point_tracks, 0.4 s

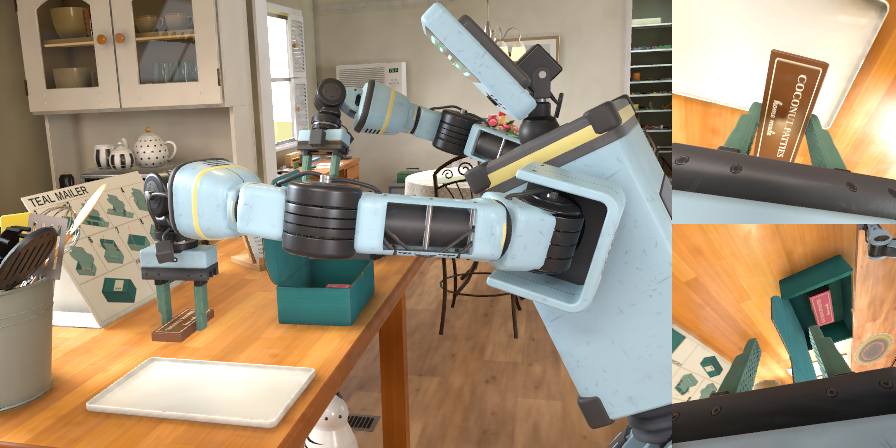R -40 -93 1632, -12 98 -19, 91 3 -41, 56. L -243 155 1149, 4 98 18, -97 0 24, 49. Base. Camera 1365, -5 -98 -19
0: (324.0, 131.7, 1.655)
1: (302.7, 181.8, 1.648)
2: (332.7, 182.1, 1.617)
10: (177.3, 246.8, 1.127)
11: (163.6, 319.3, 1.157)
12: (203.3, 320.9, 1.140)
base: (0.000, 0.000, 0.000)

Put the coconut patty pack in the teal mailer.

0: (323.8, 131.9, 1.655)
1: (302.6, 182.1, 1.648)
2: (332.6, 182.3, 1.617)
10: (231.6, 226.3, 1.182)
11: (221.5, 296.2, 1.211)
12: (252.5, 296.9, 1.197)
